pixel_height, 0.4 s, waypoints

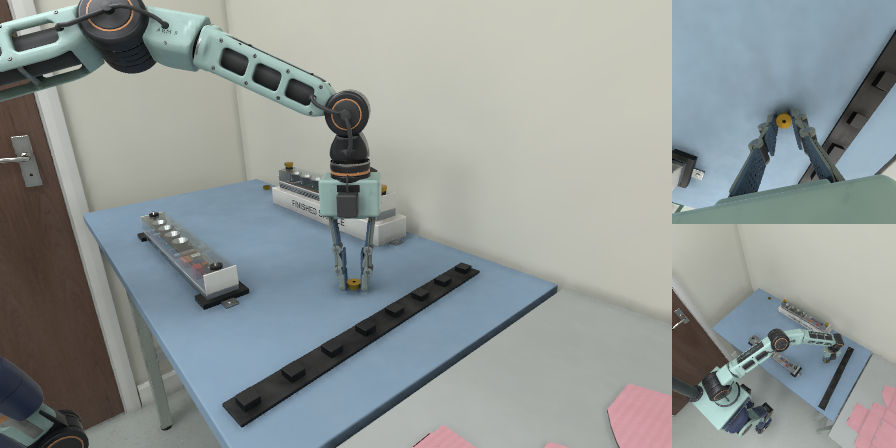R 17 334 638, 0 100 0, 99 0 -17, 24. Base. Camera 355, -2 34 94, 100 4 0

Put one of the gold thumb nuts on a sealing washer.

R352268036500500500490 B500500500
